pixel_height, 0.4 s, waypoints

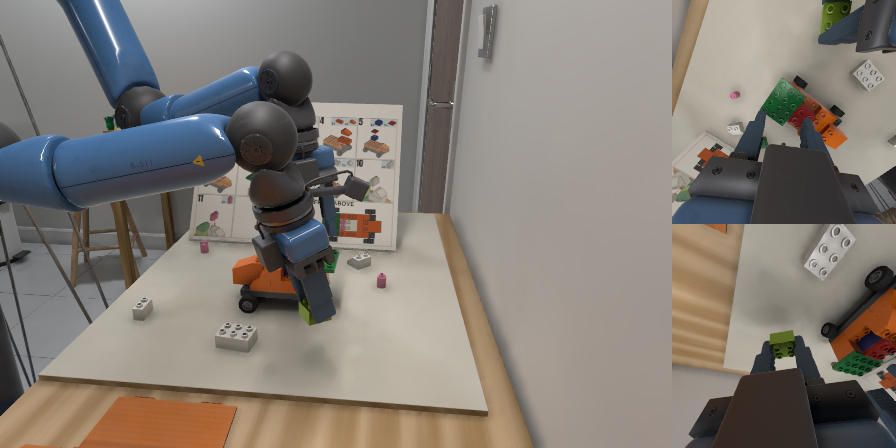R -21 312 531, 25 96 13, -48 1 88, 31. L -34 272 673, 16 98 -7, -94 13 -32, 50. Base. Camera 396, 1 36 93, 100 -1 0

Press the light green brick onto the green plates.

R324243131500429503470 L285228122475441486450 B500500500
